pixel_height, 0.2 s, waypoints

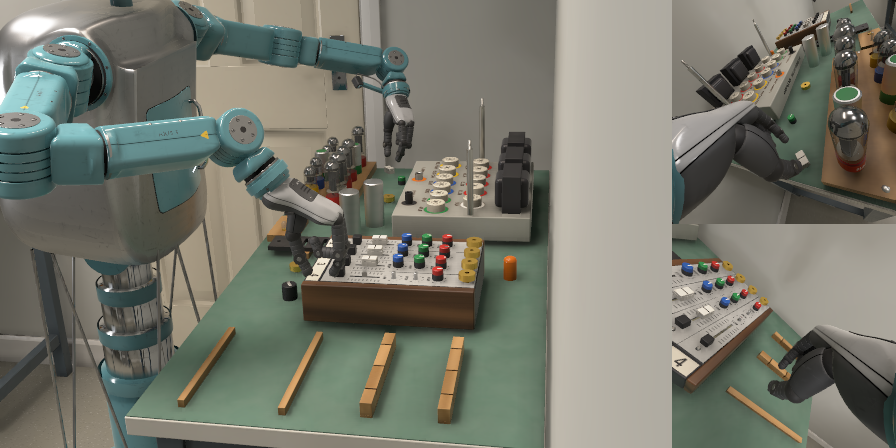R -52 510 1163, 0 100 -1, 97 -1 -23, 12, tips 15 28 124, 15 66 125, 6 44 75. L 100 597 2001, -22 97 -13, -45 1 89, 20, tips 15 -22 124, 15 -71 125, 7 -44 74. Base. Camera 643, -2 36 93, 100 6 0

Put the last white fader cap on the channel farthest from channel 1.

R319266133500500500499t500500500i500500500m500500500 L392156037501500501501t500500500i500500500m500500500 B500500500
